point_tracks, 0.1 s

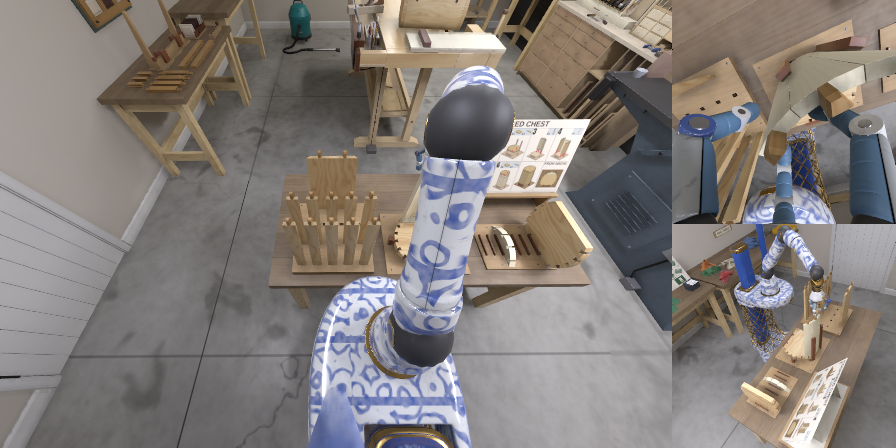R 304 -165 737, 0 48 88, 61 69 -38, 58, tips 0 -37 146, 32 19 146, -32 19 147. Base. Head 0 58. Camera 861, 0 -53 -85
0: (442.8, 143.9, 0.632)
1: (418.5, 165.8, 0.751)
2: (436.8, 180.2, 0.722)
3: (0.000, -0.037, 0.146)
4: (0.032, 0.019, 0.146)
5: (-0.032, 0.019, 0.147)
base: (0.000, 0.000, 0.000)
head: (0.001, 1.013)

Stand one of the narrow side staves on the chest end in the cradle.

0: (443.3, 142.8, 0.628)
1: (418.8, 165.0, 0.748)
2: (437.2, 179.4, 0.719)
4: (0.033, 0.019, 0.147)
